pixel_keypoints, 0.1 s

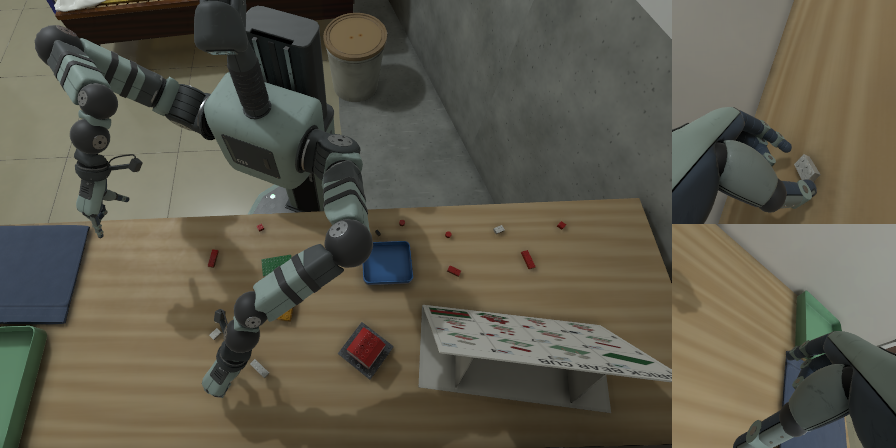R -515 -17 963, 4 42 91, -40 84 -37, 61, tips 13 -11 103, 13 89 104, 5 37 62, -9 33 55. L -258 359 960, 1 45 89, 65 -68 34, 22, tips 13 -15 104, 13 -63 106, 6 -36 62, -8 -34 55. Base. Camera 1037, -4 -42 -91

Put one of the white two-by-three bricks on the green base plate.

R247450500289464501266512499t500500500i501500500m500500500r500500500 L374721511396720511381745509t500500500i500500500m500500500r500500500
